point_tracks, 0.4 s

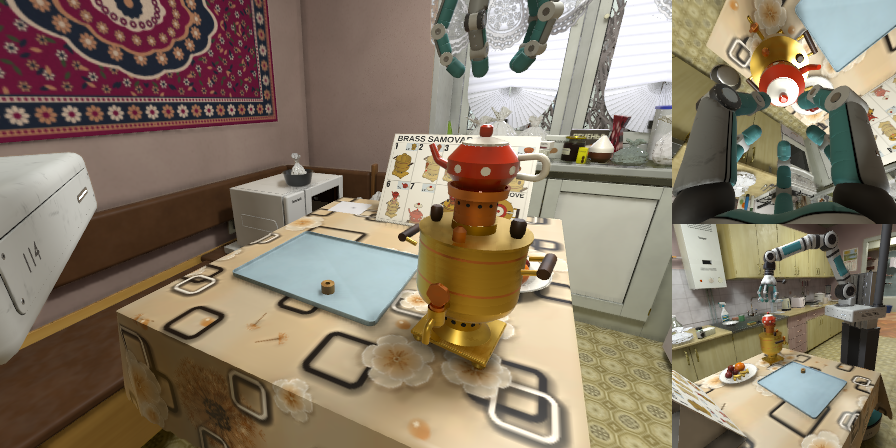R 196 -205 398, 12 89 44, 64 -41 65, 59, tips 0 -38 146, 36 -11 146, 22 30 146, -22 30 147, -36 -12 146. Base. Camera 1135, -3 -94 -35
0: (500.4, -60.7, 0.346)
1: (479.5, 63.4, 0.372)
2: (499.3, 59.1, 0.424)
3: (0.000, -0.038, 0.146)
4: (0.036, -0.011, 0.146)
5: (0.022, 0.030, 0.146)
6: (-0.022, 0.030, 0.147)
7: (-0.036, -0.012, 0.146)
base: (0.000, 0.000, 0.000)

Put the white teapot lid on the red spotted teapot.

done
